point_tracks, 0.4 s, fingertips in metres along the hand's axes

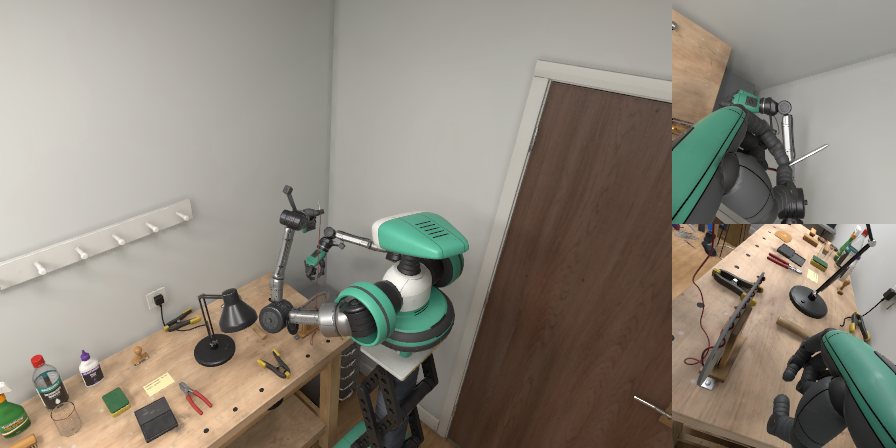R -93 254 1934, 1 93 36, -76 24 -61, 6, tips 17 32 107, 18 63 108, 7 43 74, -10 40 66, -21 39 59. L -54 -41 1525, 76 -18 62, 58 -21 -78, 0, tips 18 -39 106, 19 -52 108, 7 -45 63, -11 -43 56, -22 -41 51. Base. Camera 1406, 3 -85 -52
0: (314.2, 254.4, 1.892)
1: (317.2, 277.1, 1.943)
2: (312.7, 278.9, 1.926)
3 thumb: (0.017, 0.032, 0.107)
4 index: (0.018, 0.063, 0.108)
5 middle: (0.007, 0.043, 0.074)
6 ring: (-0.010, 0.040, 0.066)
7 little: (-0.021, 0.039, 0.059)
10: (292.9, 217.6, 1.451)
11: (321.7, 211.2, 1.517)
12: (318.7, 212.5, 1.533)
13 thumb: (0.018, -0.039, 0.106)
14 index: (0.019, -0.052, 0.108)
15 middle: (0.007, -0.045, 0.063)
16 ring: (-0.011, -0.043, 0.056)
17 little: (-0.022, -0.041, 0.051)
base: (0.000, 0.000, 0.000)

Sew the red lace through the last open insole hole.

0: (314.2, 254.3, 1.892)
1: (317.2, 277.0, 1.943)
2: (312.6, 278.9, 1.926)
4 index: (0.018, 0.062, 0.108)
10: (299.1, 235.5, 1.500)
11: (325.8, 232.5, 1.575)
12: (322.7, 234.8, 1.588)
13 thumb: (0.020, -0.056, 0.095)
14 index: (0.023, -0.036, 0.096)
15 middle: (0.007, -0.045, 0.064)
17 little: (-0.021, -0.041, 0.052)
